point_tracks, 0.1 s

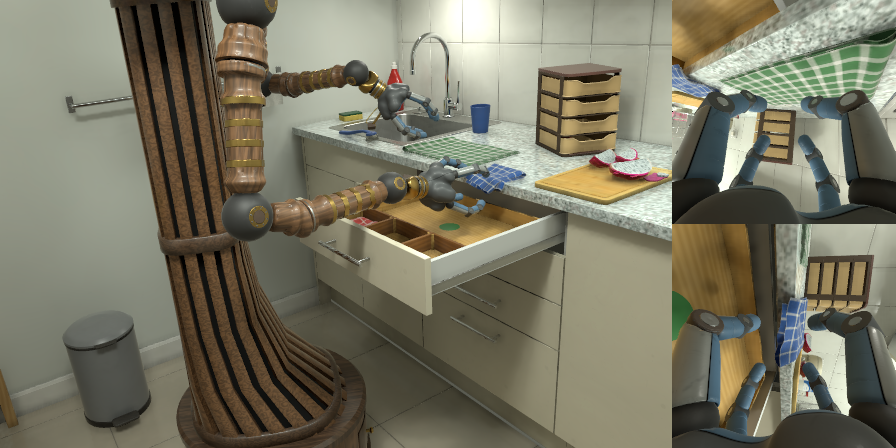R 378 -108 1631, 84 -6 54, 44 -50 -75, 96, tips 0 -58 179, 58 0 179, 0 58 179, -58 0 179. L 295 -326 1899, 82 55 16, -41 37 83, 72, tips 0 46 179, 46 0 179, 0 -46 179, -46 0 179. Base. Camera 1413, -8 -93 -35
0: (437.6, 185.6, 1.567)
1: (457.2, 195.6, 1.674)
2: (482.6, 173.1, 1.588)
3: (0.000, -0.058, 0.179)
4: (0.058, 0.000, 0.179)
5: (0.000, 0.058, 0.179)
6: (-0.058, 0.000, 0.179)
10: (395.8, 101.9, 1.880)
11: (417.8, 130.4, 1.937)
12: (433.0, 116.0, 1.861)
13: (0.000, 0.046, 0.179)
14: (0.046, 0.000, 0.179)
15: (0.000, -0.046, 0.179)
16: (-0.046, 0.000, 0.179)
base: (0.000, 0.000, 0.000)

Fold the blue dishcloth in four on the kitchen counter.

0: (439.9, 187.0, 1.573)
1: (458.8, 196.8, 1.683)
2: (485.6, 172.9, 1.590)
3: (0.000, -0.062, 0.179)
4: (0.062, 0.000, 0.179)
5: (0.000, 0.062, 0.179)
6: (-0.062, 0.000, 0.179)
10: (395.8, 101.9, 1.880)
11: (417.8, 130.4, 1.937)
12: (433.0, 116.0, 1.860)
14: (0.045, 0.000, 0.179)
